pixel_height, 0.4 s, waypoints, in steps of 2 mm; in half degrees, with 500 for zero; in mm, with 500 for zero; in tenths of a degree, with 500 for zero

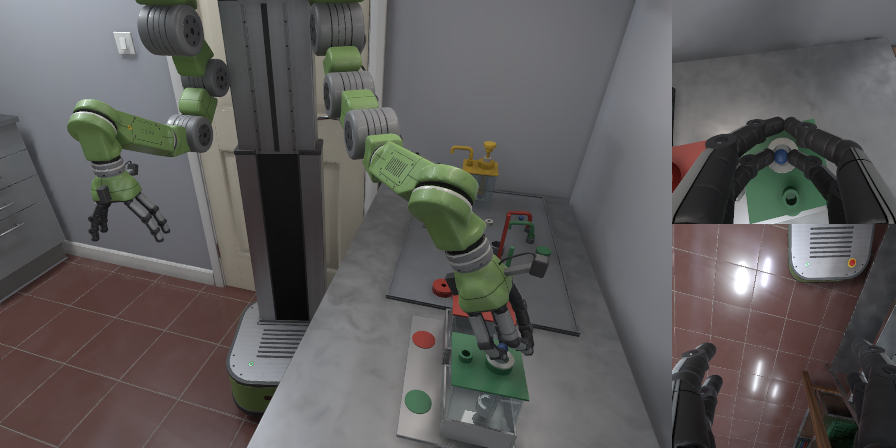R -476 482 771, 0 100 0, 100 0 -4, 126, tips 18 -74 147, 18 74 147, -18 74 147, -18 -74 147. L 257 460 412, 47 85 -24, -46 0 -89, 0, tips 19 6 146, 18 -7 146, -18 -17 147, -18 11 147. Base. Camera 1454, -1 52 86, 100 1 0

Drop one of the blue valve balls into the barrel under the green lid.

R130231486500500500500 L512347494500500499500t500500499i500502499m500506498r500496498 B500500500
